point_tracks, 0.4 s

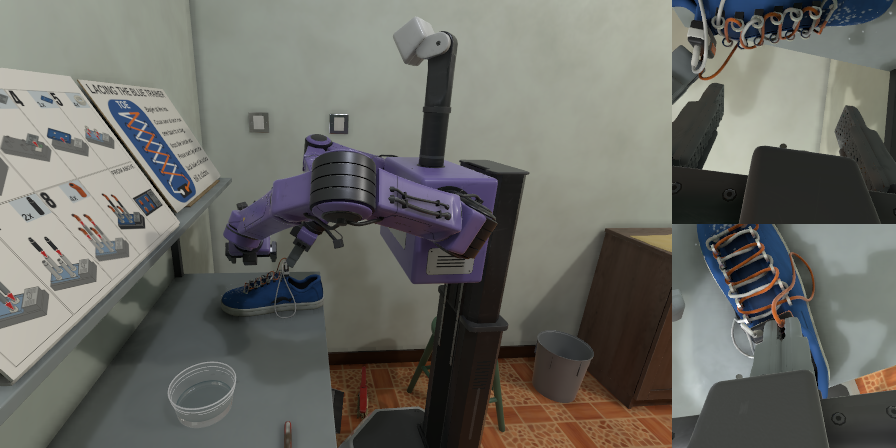R -131 109 1039, -52 79 32, 11 -31 94, 4. L -222 89 961, -12 37 92, -99 2 -14, 94. Base. Camera 567, 2 -95 -31
0: (310.6, 227.8, 1.000)
1: (289.1, 262.0, 1.027)
2: (291.0, 258.5, 1.050)
10: (248.4, 241.3, 0.851)
11: (231.1, 256.6, 0.953)
12: (274.2, 255.1, 0.969)
base: (0.000, 0.000, 0.000)

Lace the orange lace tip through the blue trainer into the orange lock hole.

0: (310.5, 230.8, 1.004)
1: (288.8, 264.1, 1.033)
2: (290.4, 261.2, 1.052)
10: (247.7, 241.6, 0.851)
11: (230.5, 256.9, 0.953)
12: (273.6, 255.3, 0.969)
